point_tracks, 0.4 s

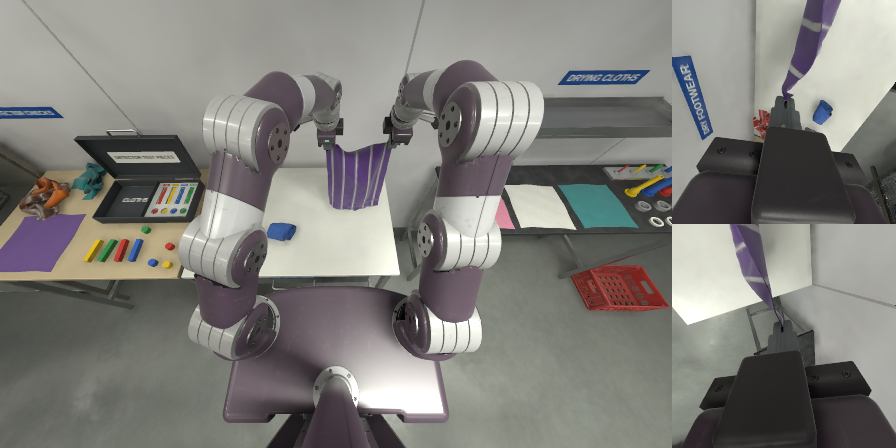R 179 -256 711, 1 16 99, -1 -99 17, 2. L -26 -251 713, 0 17 99, 0 99 -17, 2. Base. Head 0 60. Camera 1763, 0 -50 -87
0: (402.0, 118.9, 0.593)
1: (391.4, 145.6, 0.709)
2: (391.1, 139.2, 0.713)
10: (325.3, 120.5, 0.594)
11: (326.8, 147.2, 0.711)
12: (326.9, 140.7, 0.715)
base: (0.000, 0.000, 0.000)
head: (0.000, 1.048)

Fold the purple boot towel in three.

0: (406.2, 124.0, 0.602)
1: (394.7, 149.4, 0.718)
2: (394.4, 143.5, 0.722)
10: (326.2, 125.6, 0.603)
11: (327.5, 151.3, 0.719)
12: (327.6, 144.7, 0.723)
